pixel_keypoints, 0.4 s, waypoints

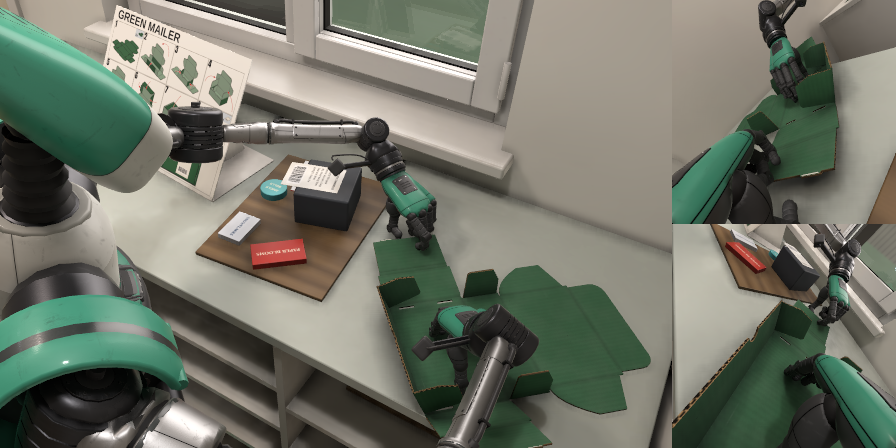R 179 215 1003, 0 73 68, -20 -67 71, 96, tips 15 -11 122, 21 104 125, 4 107 125, -13 106 122, -28 104 102. L 141 41 1204, 13 87 47, -55 -33 77, 28, tips 16 -17 107, 16 -77 108, 6 -44 74, -10 -40 66, -22 -39 60. Base. Camera 1618, 1 -75 -66

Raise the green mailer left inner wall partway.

R619637510621753508598668506t502503500i500502500m500500501r500500500l500500500 L568454507565531505579544509t500500500i500500500m500500500r500499500l501500500 B500500500
